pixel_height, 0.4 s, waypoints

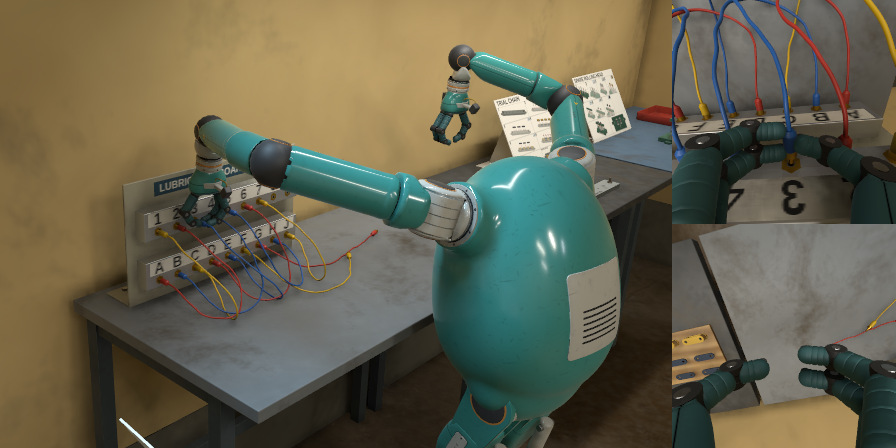R 343 558 2102, -3 100 4, -77 0 -63, 24, tips 0 -21 129, 12 20 130, -12 20 130. L -273 679 1709, -9 99 11, -76 0 -65, 5, tips 0 17 130, 12 -6 131, -12 -4 133. Base. Camera 861, 2 36 93, 100 -5 0

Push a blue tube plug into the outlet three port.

R449142303500500500499t500500500i500500500m500500500 L201223182500500500495t500482489i500513492m500516490 B500500500
